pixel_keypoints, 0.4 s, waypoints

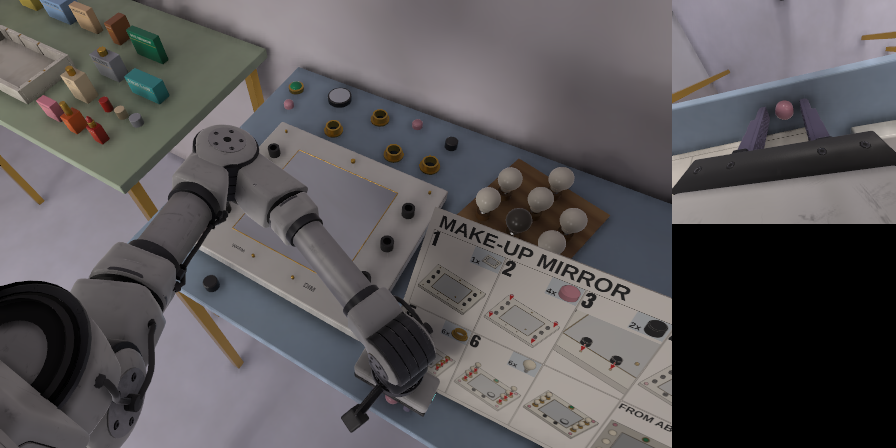R 91 270 743, 7 54 84, -85 -41 33, 44. Base. Camera 787, -6 -55 -83

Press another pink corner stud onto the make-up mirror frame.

R559721500563758509550747491 B500500500
